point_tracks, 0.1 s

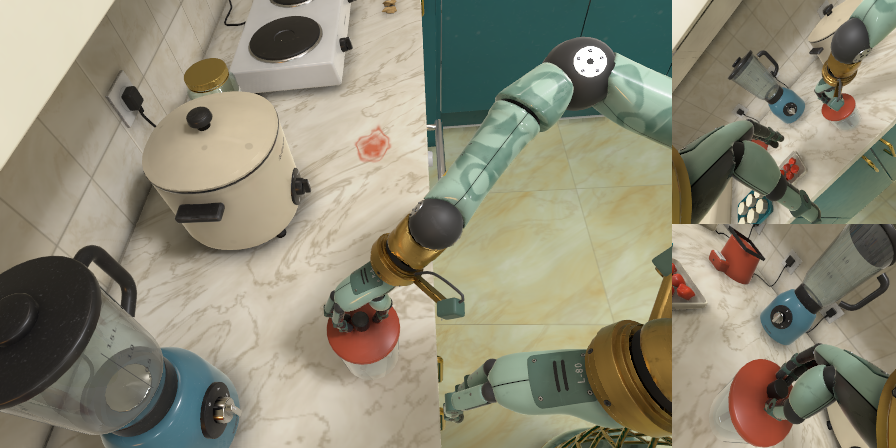R 36 131 629, 13 59 79, -98 17 3, 27, tips 12 20 104, 18 60 105, 3 60 105. L 152 152 388, 18 58 79, 98 -4 -19, 81, tips 13 10 103, 18 -89 104, 3 -89 105. Camera 702, -18 -58 -79
0: (352.3, 274.6, 0.534)
1: (378.7, 316.5, 0.629)
2: (344.2, 322.3, 0.630)
3: (0.012, 0.020, 0.104)
4: (0.018, 0.060, 0.105)
5: (0.003, 0.060, 0.105)
10: (541.7, 352.4, 0.293)
11: (581.7, 406.7, 0.379)
12: (454.8, 402.3, 0.398)
13: (0.013, 0.010, 0.103)
14: (0.018, -0.089, 0.104)
15: (0.003, -0.089, 0.105)

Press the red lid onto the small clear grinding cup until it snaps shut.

0: (351.7, 270.2, 0.526)
1: (382.2, 312.7, 0.621)
2: (339.9, 319.8, 0.623)
3: (0.013, 0.016, 0.105)
4: (0.018, 0.063, 0.105)
5: (0.003, 0.063, 0.105)
10: (541.3, 352.5, 0.294)
11: (581.3, 406.8, 0.379)
12: (454.4, 402.4, 0.398)
